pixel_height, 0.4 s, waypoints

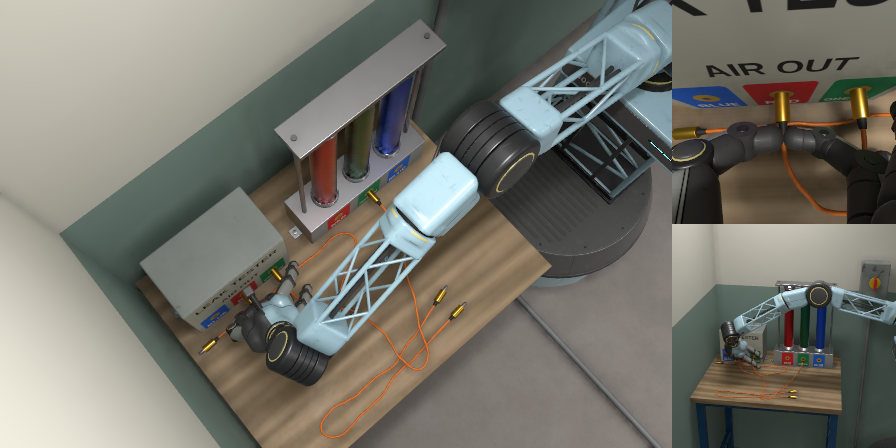R -165 1404 247, -36 82 44, 82 5 57, 0, tips 0 -13 157, 30 110 168, 0 9 158, -30 110 168. Base. Camera 1448, 0 96 29, 100 0 0

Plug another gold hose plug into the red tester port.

R255306044500501500500t500512493i500498501m500480489r500498501 B500500499
